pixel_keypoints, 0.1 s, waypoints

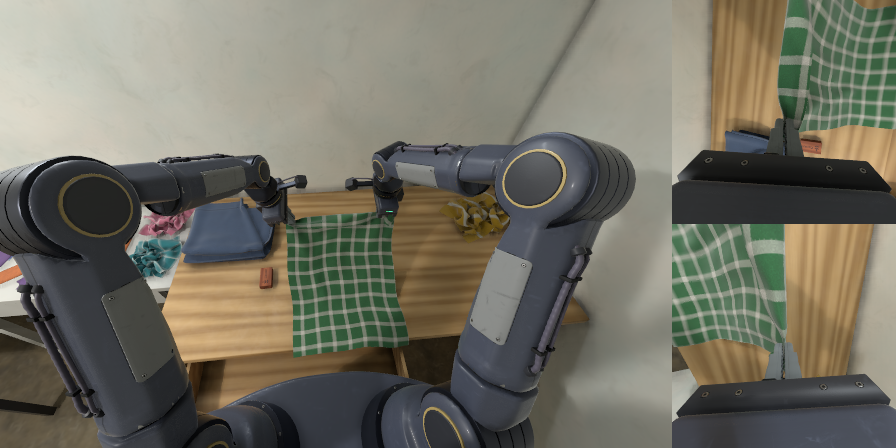R 127 -33 756, 3 44 90, -9 -89 44, 2. L -129 -15 739, 24 41 88, 10 89 -44, 2. Base. Head -6 49. Camera 1596, 0 -65 -76

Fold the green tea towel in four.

R547441527542482521541476517 L436454528454491523454485519 B500500501 E498500
